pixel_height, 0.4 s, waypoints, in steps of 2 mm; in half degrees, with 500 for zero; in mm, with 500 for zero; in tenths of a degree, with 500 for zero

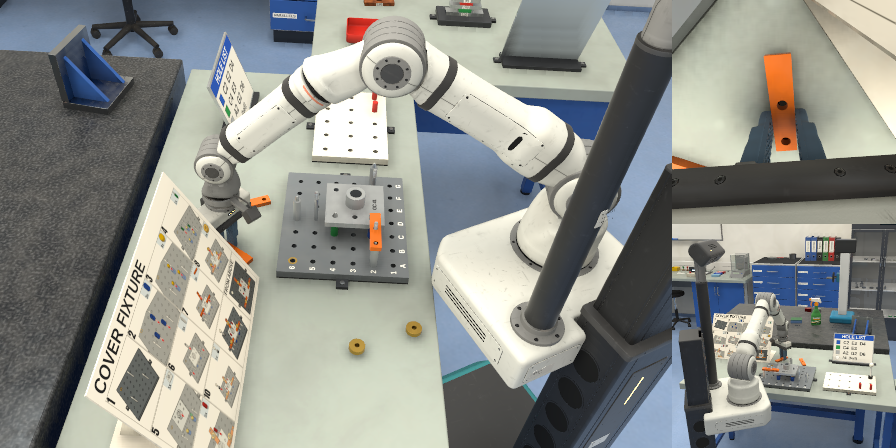R -181 953 896, 0 100 0, -60 0 -80, 22. Base. Camera 1816, 3 70 71, 100 -4 0

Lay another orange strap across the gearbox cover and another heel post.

R226239439500499500490 B500500500
